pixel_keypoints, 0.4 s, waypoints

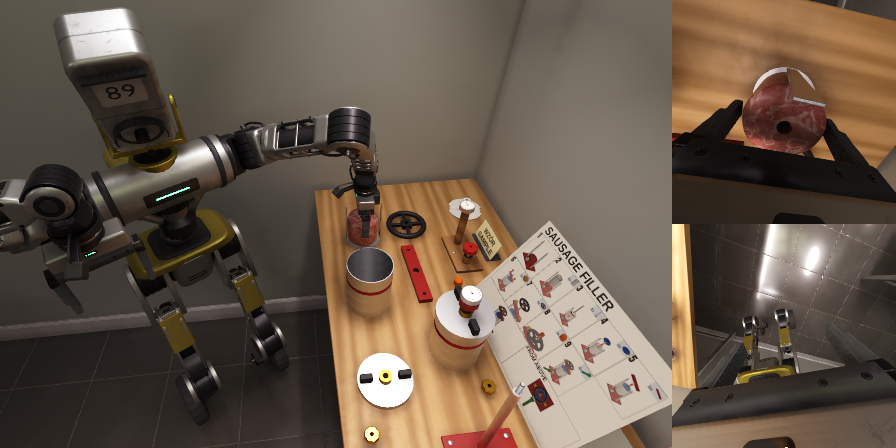R -382 111 672, 2 74 67, -80 41 -43, 110. L 87 -9 1228, 1 74 67, -5 -67 74, 110. Base. Camera 891, -1 -74 -67

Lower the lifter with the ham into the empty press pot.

R248520500 L528438483524465485528505484 B500500500
